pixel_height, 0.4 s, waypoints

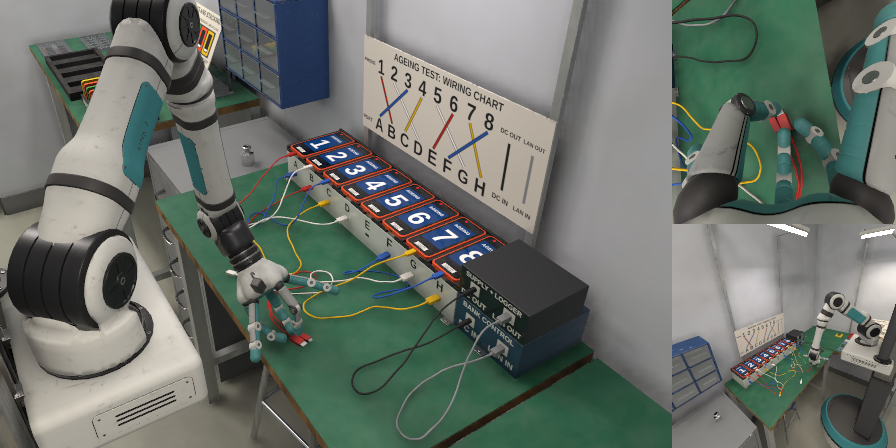R -94 824 843, 51 76 -40, -61 65 46, 26, tips 0 -20 145, 112 -36 130, 12 17 146, -13 18 146, -112 -36 130. Base. Camera 861, -1 57 82, 100 1 0

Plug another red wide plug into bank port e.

R292333029501498500497t500498501i501500499m500500501r501499501l499500499 B500500500
